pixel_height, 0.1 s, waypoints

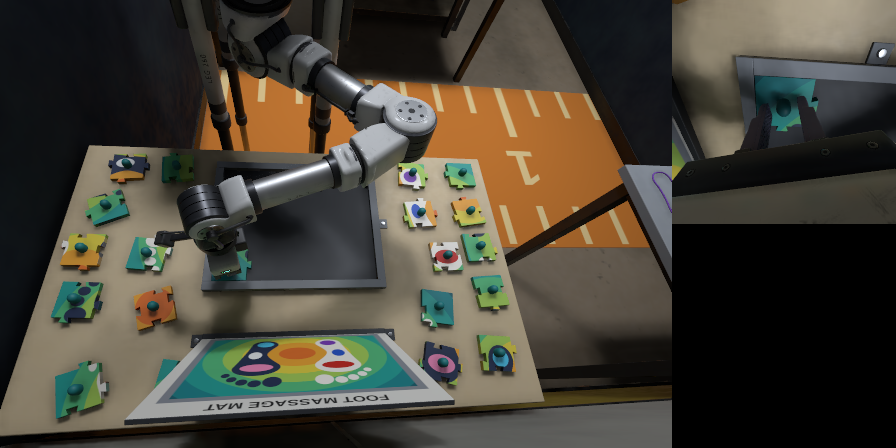R -142 678 230, -1 100 1, -33 -1 94, 33. Base. Camera 711, 11 89 43, 99 -12 0

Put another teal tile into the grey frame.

R221257052500501500505 B500500500
